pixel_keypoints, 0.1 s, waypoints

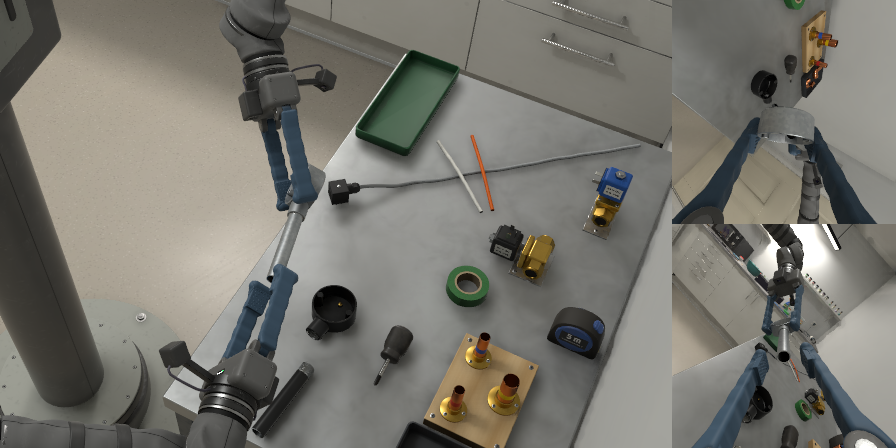R -82 81 1145, 25 -76 60, 57 -38 -72, 45. L -56 -40 1240, 23 97 -4, 35 -12 -93, 60. Camera 1118, 4 -61 -79

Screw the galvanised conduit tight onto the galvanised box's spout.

R392777467410661470436637469 L448328499480449509458459499
